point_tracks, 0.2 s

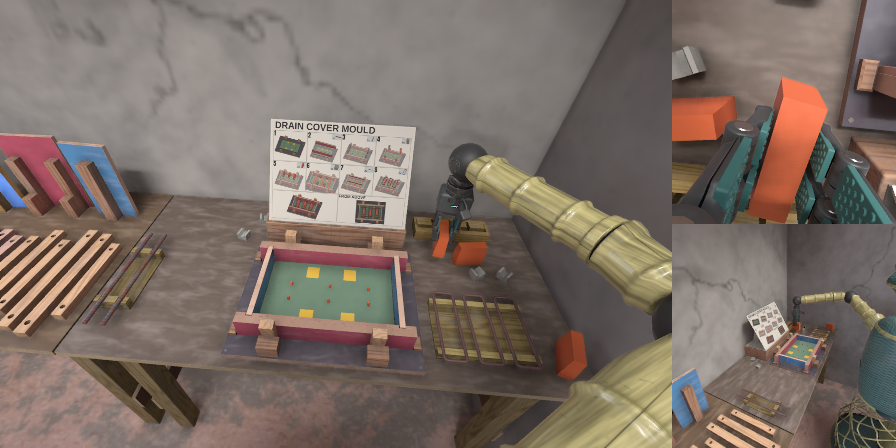R 305 24 894, -3 74 67, -96 -20 18, 28. Base. Camera 1492, 3 -74 -67
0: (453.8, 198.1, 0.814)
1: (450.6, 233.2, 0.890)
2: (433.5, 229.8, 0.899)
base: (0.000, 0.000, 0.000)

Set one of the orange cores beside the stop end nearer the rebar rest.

0: (449.5, 185.6, 0.776)
1: (445.4, 223.0, 0.853)
2: (429.7, 220.2, 0.860)
